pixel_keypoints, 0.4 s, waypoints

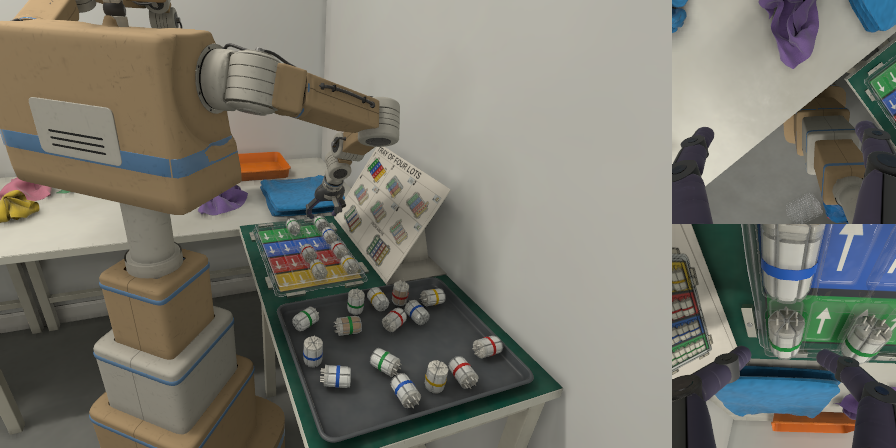R -42 -32 1312, -20 57 80, -94 11 -32, 60, tips 0 -39 146, 0 38 146. L -500 -373 1251, -5 89 45, 94 19 -28, 126, tips 0 75 146, 0 -74 147. Base. Camera 634, 5 -89 -45

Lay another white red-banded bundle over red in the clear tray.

R507451420513487427485492423t500496500i500502500 L334259499359324499320316499 B500500501
